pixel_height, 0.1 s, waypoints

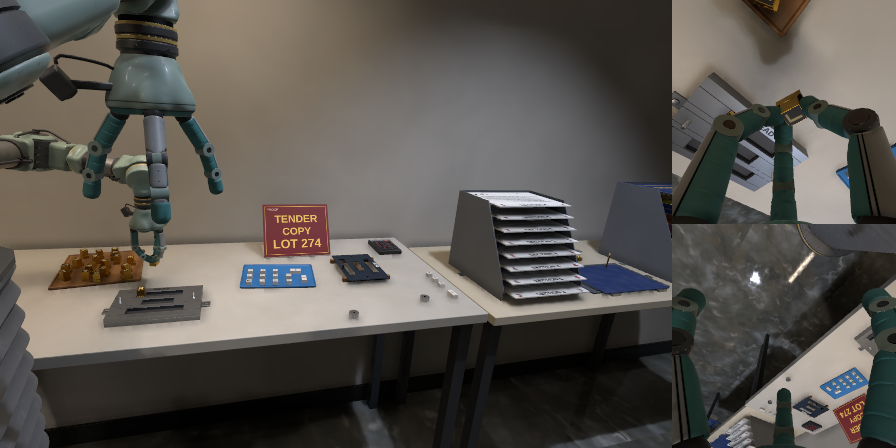R -203 108 443, 0 100 0, -43 0 90, 142, tips 0 -82 147, 71 41 147, -71 41 147. L -486 427 997, -1 100 6, -6 -7 100, 10, tips 0 25 149, 6 -4 145, -6 -4 145. Base. Camera 519, 2 29 96, 100 -6 0

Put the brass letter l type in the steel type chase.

R157192411500500500500 L161266092501488500490t500475489i490517490m510517489 B500500500
